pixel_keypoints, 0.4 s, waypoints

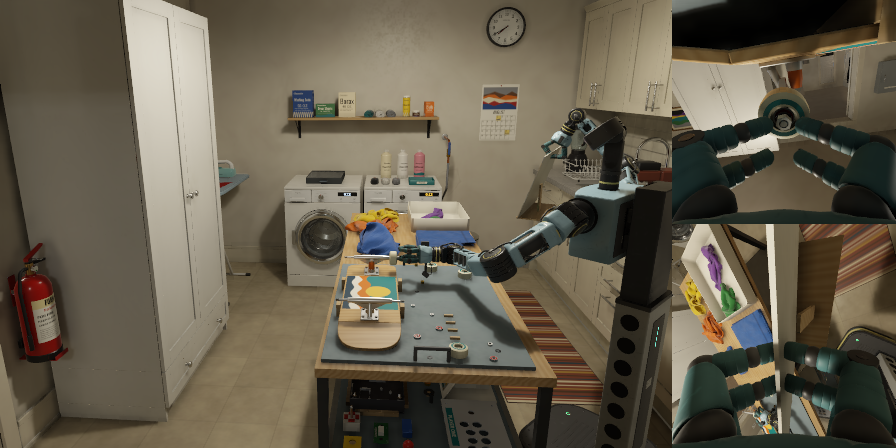R 983 -299 2293, -36 81 46, 76 54 -35, 0, tips 19 -7 107, 19 5 107, -19 6 108, -19 -7 108. L 231 113 1901, -100 -1 9, -10 10 -99, 18, tips 19 17 109, 19 -17 109, -19 -18 109, -19 17 109. Base. Camera 738, -1 -96 -26

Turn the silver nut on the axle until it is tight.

R725367500709400500713404500t500509492i500487490m500486489r500516482 L591549492559557497559538487t500500500i500501500m500500499r500500500 B500500500
